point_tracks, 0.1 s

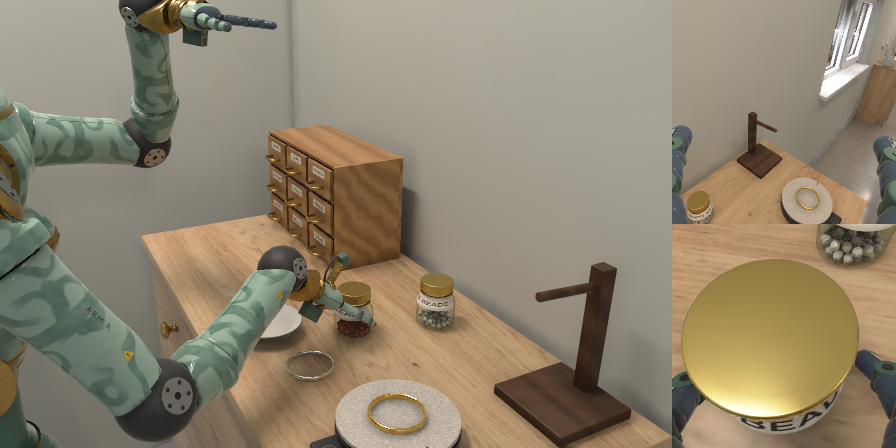R 26 135 982, 57 42 70, 67 27 -70, 69, tips 0 -41 97, 0 39 97. L -110 -249 807, 88 28 -39, -46 28 -84, 83, tips 0 50 96, 0 -49 97. Camera 520, 0 -93 -36
0: (304.8, 283.3, 0.897)
1: (332.8, 301.2, 1.013)
2: (372.4, 322.3, 0.951)
3: (0.000, -0.041, 0.097)
4: (0.000, 0.039, 0.097)
10: (173.4, 11.1, 0.854)
11: (222.7, 26.0, 0.764)
12: (270.1, 24.2, 0.850)
13: (0.000, 0.050, 0.096)
14: (0.000, -0.049, 0.097)

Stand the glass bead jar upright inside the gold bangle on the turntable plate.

0: (304.9, 283.3, 0.897)
1: (339.5, 304.9, 1.002)
2: (365.0, 318.4, 0.962)
3: (0.000, -0.010, 0.093)
4: (0.000, -0.008, 0.081)
10: (173.5, 11.2, 0.854)
11: (222.8, 26.0, 0.764)
12: (270.2, 24.2, 0.850)
